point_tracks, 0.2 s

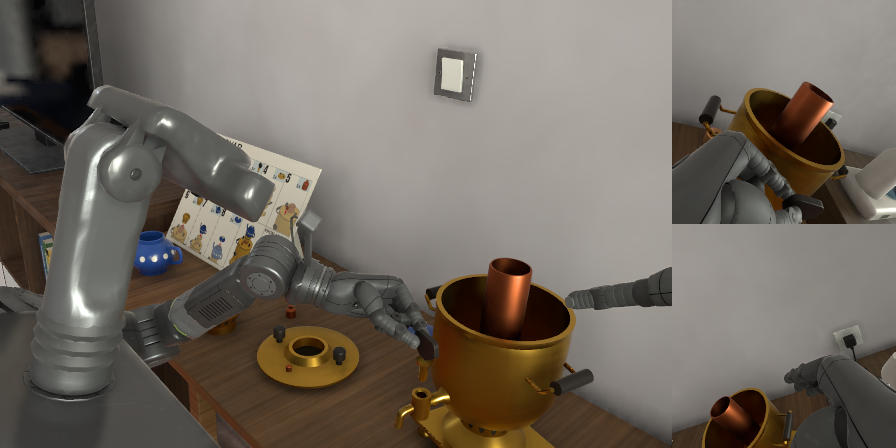R 258 60 516, -38 12 92, 92 -5 39, 96, tips 15 -12 123, 21 106 124, 4 106 125, -13 107 122, -28 104 102. L 108 146 779, 60 62 -50, -76 23 -61, 0, tips 15 -35 124, 16 -52 126, 6 -45 63, -10 -43 56, -22 -42 51. Camera 652, 4 -92 -39
0: (778.2, 289.9, 0.406)
1: (580.9, 299.1, 0.493)
2: (676.9, 286.0, 0.539)
3: (0.015, -0.012, 0.123)
4: (0.021, 0.106, 0.124)
5: (0.004, 0.106, 0.125)
6: (-0.013, 0.107, 0.122)
7: (-0.028, 0.104, 0.102)
10: (360.3, 273.1, 0.839)
11: (411.8, 336.4, 0.773)
12: (422.0, 331.1, 0.785)
13: (0.015, -0.035, 0.124)
14: (0.016, -0.052, 0.126)
15: (0.006, -0.045, 0.063)
16: (-0.010, -0.043, 0.056)
17: (-0.022, -0.042, 0.051)

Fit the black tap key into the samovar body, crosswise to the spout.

0: (778.0, 289.9, 0.406)
1: (580.7, 299.0, 0.494)
2: (676.8, 285.9, 0.539)
10: (361.6, 278.8, 0.839)
11: (412.6, 342.9, 0.771)
12: (422.9, 337.6, 0.784)
13: (0.016, -0.047, 0.121)
14: (0.018, -0.041, 0.121)
15: (0.006, -0.045, 0.062)
17: (-0.021, -0.041, 0.051)
